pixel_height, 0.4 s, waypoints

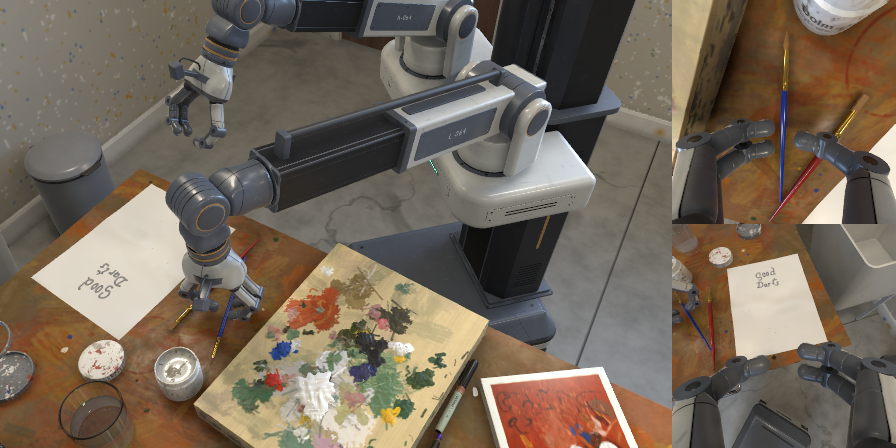R -261 694 831, -41 82 -41, -71 0 71, 26, tips 0 -22 129, 12 21 131, -12 21 131. L -182 823 564, 1 100 0, -99 1 16, 18, tips 0 18 130, 12 -17 131, -12 -17 130. Camera 836, 0 74 67, 100 1 0

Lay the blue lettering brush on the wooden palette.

R187139142500500500501t500500500i500500500m500500500 L226316000500500500499i500500500m500500501
